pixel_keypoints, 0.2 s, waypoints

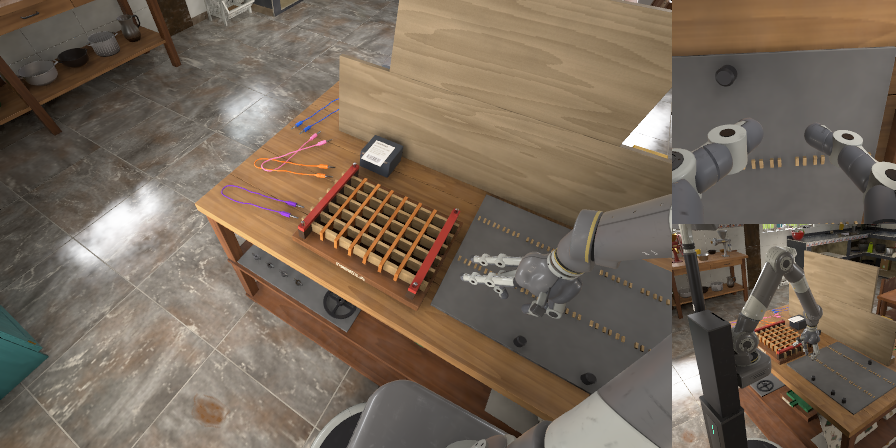R 425 179 772, -4 56 83, -78 -53 32, 34, tips 0 -29 176, 30 123 159, 0 27 178, -30 125 157. Base. Camera 871, 0 -59 -81

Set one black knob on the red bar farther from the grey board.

R725610481707651480682627485t500500500i500502498m500499500r500500500 B500500500
